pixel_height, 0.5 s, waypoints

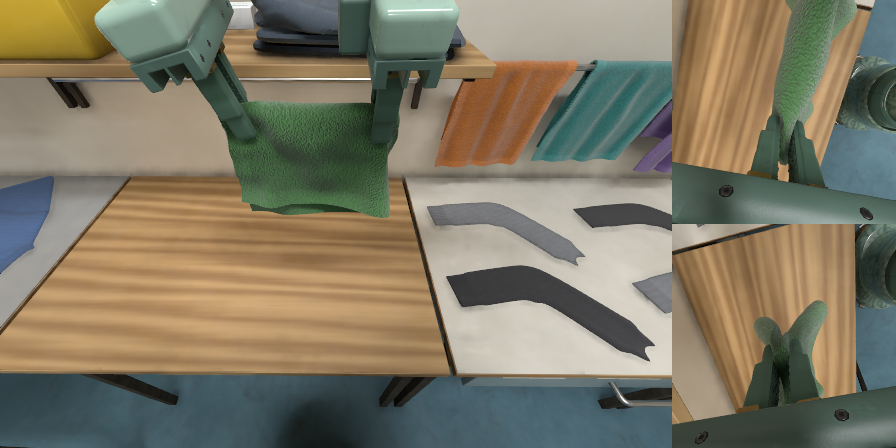R 47 138 266, 0 98 19, 4 18 -98, 11. L -98 135 269, 23 96 18, 3 18 -98, 10. Base. Head 0 48. Camera 563, 0 74 67, 100 0 0

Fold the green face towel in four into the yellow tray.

R386077472500500500496 L230073474500500500496 B500500500
